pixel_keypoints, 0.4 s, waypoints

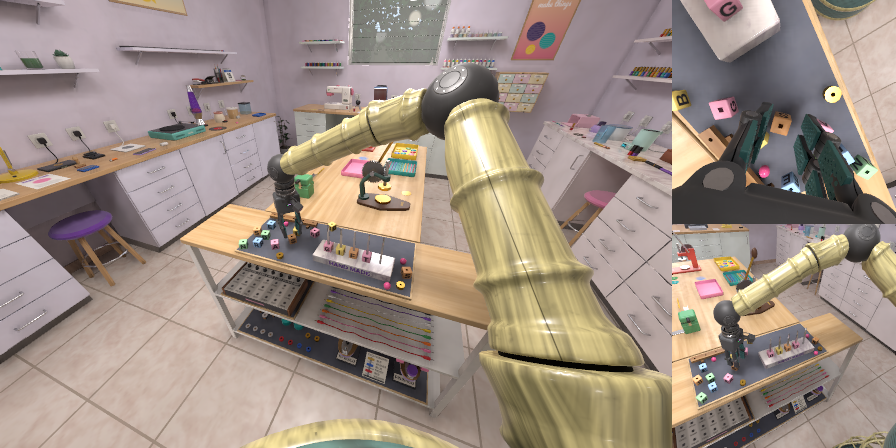R -165 18 821, 0 81 59, -92 24 -32, 40. Base. Head -12 36. Camera 579, 0 -81 -59

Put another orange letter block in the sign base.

R452479532463517529448523529 B500500500
